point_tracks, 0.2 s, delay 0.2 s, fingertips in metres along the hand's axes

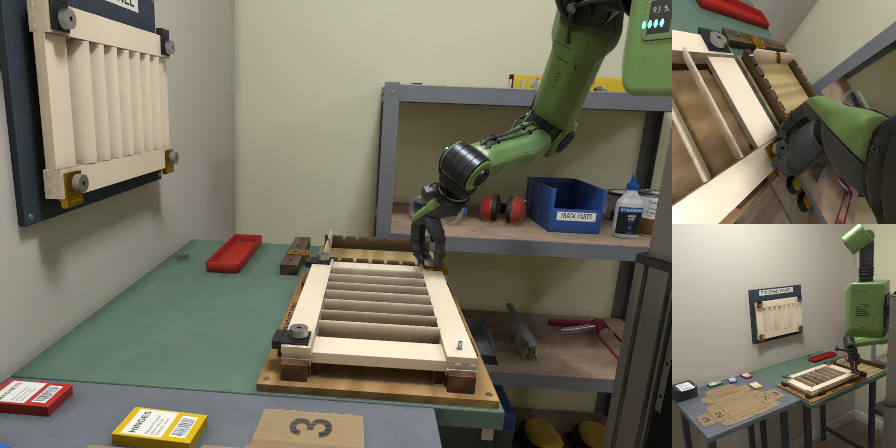R 191 70 1035, 10 97 23, -41 -17 90, 30, tips 15 24 124, 24 69 125, 6 70 125, -10 41 66. Base. Camera 364, 4 -97 -23
0: (426.2, 199.6, 1.007)
1: (436.8, 260.6, 1.012)
2: (422.5, 254.8, 1.057)
3 thumb: (0.015, 0.024, 0.124)
4 index: (0.024, 0.069, 0.125)
5 middle: (0.006, 0.070, 0.125)
6 ring: (-0.010, 0.041, 0.066)
base: (0.000, 0.000, 0.000)

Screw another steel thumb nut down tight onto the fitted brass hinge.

0: (426.3, 199.6, 1.008)
1: (435.4, 260.0, 1.017)
2: (423.9, 255.4, 1.053)
3 thumb: (0.015, 0.026, 0.124)
4 index: (0.024, 0.061, 0.126)
5 middle: (0.006, 0.062, 0.125)
6 ring: (-0.010, 0.041, 0.065)
